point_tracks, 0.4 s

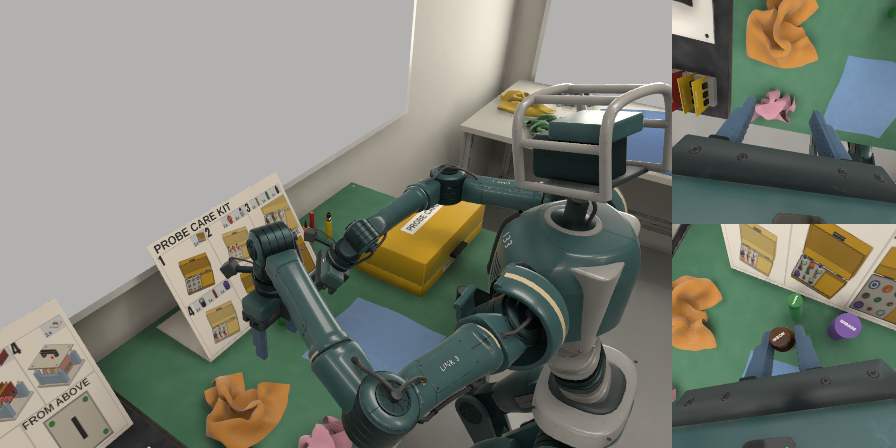R -73 160 1254, -61 64 46, 0 -58 82, 26. L -105 204 962, -2 83 56, 59 -44 68, 69. Base. Camera 1753, 0 -83 -56
0: (335.3, 260.4, 1.198)
1: (303.2, 298.8, 1.235)
2: (304.2, 285.2, 1.272)
10: (272.9, 285.6, 0.895)
11: (292.3, 322.8, 0.992)
12: (259.1, 352.2, 0.931)
base: (0.000, 0.000, 0.000)

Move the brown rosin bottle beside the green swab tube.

0: (334.9, 278.0, 1.225)
1: (303.5, 314.9, 1.262)
2: (304.3, 301.9, 1.297)
10: (272.9, 285.6, 0.895)
11: (292.3, 322.7, 0.992)
12: (259.1, 352.2, 0.931)
